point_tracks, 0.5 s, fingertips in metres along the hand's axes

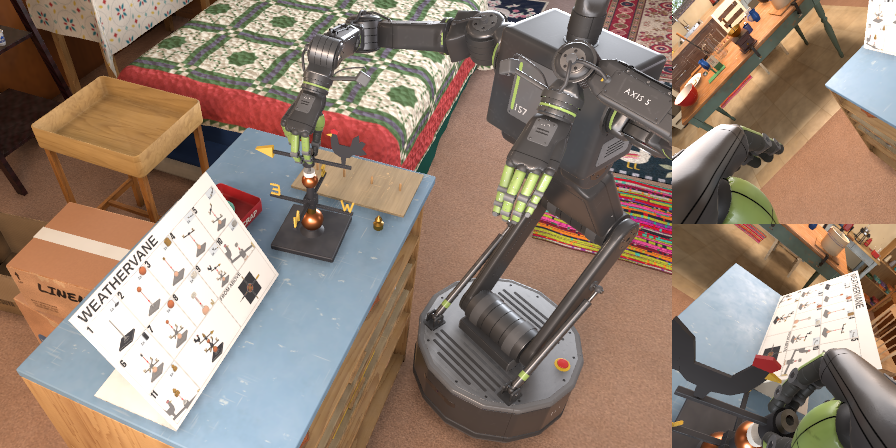R -59 -152 1336, 1 74 67, -50 58 -64, 17, tips 16 28 124, 24 59 125, 7 63 125, -10 43 56, -22 42 51. L 304 -54 1023, 1 72 69, 59 -56 58, 96, tips 15 12 123, 21 -106 124, 4 -106 125, -13 -107 122, -28 -104 102. Base. Camera 1059, -1 -72 -69
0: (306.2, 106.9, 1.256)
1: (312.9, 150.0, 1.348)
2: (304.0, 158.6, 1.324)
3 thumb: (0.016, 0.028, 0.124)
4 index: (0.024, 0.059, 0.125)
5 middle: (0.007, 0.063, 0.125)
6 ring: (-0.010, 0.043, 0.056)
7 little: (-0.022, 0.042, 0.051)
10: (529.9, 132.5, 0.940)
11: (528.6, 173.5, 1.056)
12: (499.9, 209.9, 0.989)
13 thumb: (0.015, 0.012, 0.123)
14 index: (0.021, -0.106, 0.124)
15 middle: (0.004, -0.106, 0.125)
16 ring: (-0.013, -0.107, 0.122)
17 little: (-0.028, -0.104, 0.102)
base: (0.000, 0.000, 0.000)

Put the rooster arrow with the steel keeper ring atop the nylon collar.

0: (306.4, 109.5, 1.260)
1: (311.3, 153.9, 1.347)
2: (306.0, 159.1, 1.333)
3 thumb: (0.016, 0.049, 0.118)
4 index: (0.022, 0.051, 0.122)
5 middle: (0.006, 0.051, 0.120)
6 ring: (-0.010, 0.044, 0.055)
7 little: (-0.021, 0.041, 0.051)
10: (529.9, 132.4, 0.940)
11: (528.6, 173.4, 1.056)
12: (499.9, 209.8, 0.989)
